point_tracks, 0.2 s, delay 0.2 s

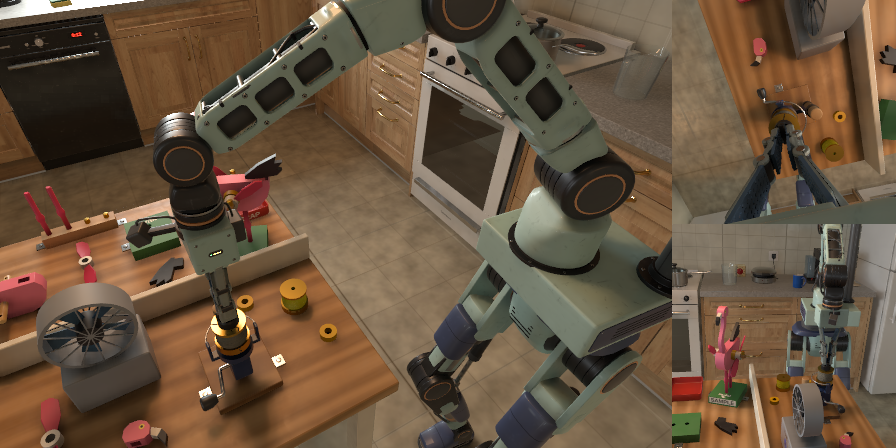R -175 128 704, 1 77 64, -48 -55 68, 9. Base. Camera 761, -1 -76 -65
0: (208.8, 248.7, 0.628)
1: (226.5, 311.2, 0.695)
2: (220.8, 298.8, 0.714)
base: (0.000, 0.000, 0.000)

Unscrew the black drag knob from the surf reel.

0: (208.4, 247.8, 0.628)
1: (226.6, 307.8, 0.699)
2: (220.3, 300.3, 0.710)
